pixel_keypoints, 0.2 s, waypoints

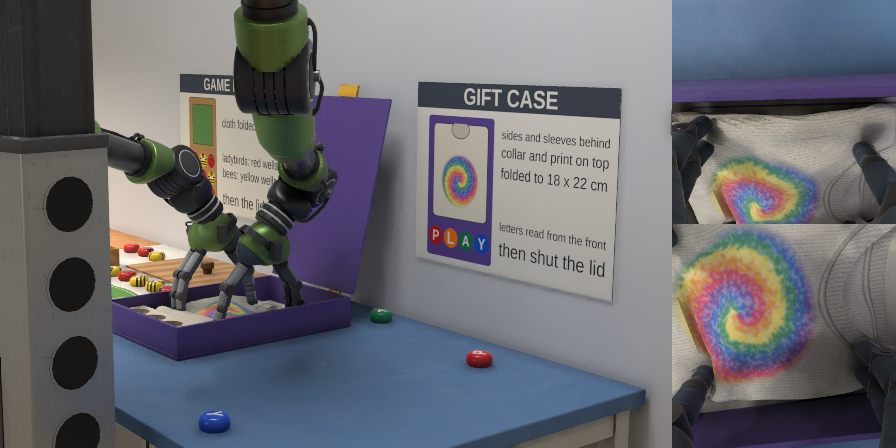R -128 145 1740, -11 96 25, 82 -5 56, 123, tips 0 -71 146, 12 69 147, -12 69 146. L -207 132 1834, 2 100 7, 85 -5 52, 122, tips 0 70 145, 12 -69 146, -12 -69 147. Base. Camera 454, 0 -99 -16

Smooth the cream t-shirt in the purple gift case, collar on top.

R430526501386637502459624500t500500500i500500500m500501500 L380508501419606502343618500t500500500m500500500 B500500500
